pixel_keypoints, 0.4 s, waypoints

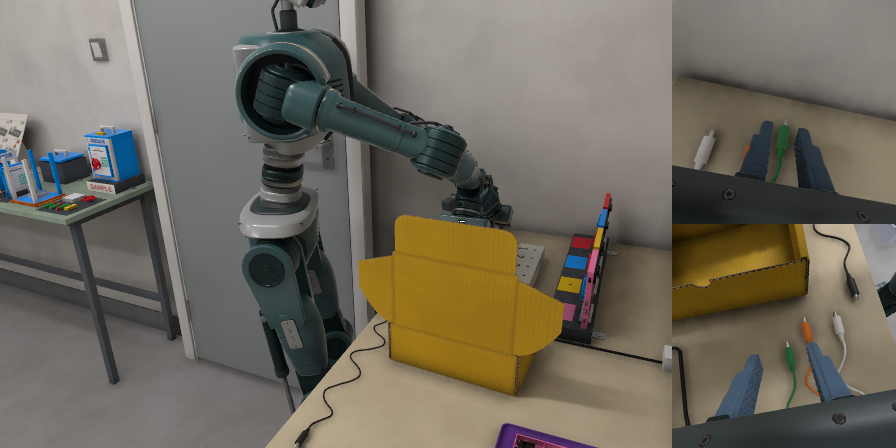R 273 103 1262, -20 97 -11, -88 -12 46, 46. L 462 2 1608, 39 32 86, 88 15 -45, 24. Base. Camera 676, -6 -92 -38

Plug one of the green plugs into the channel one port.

R627489500 L652493511
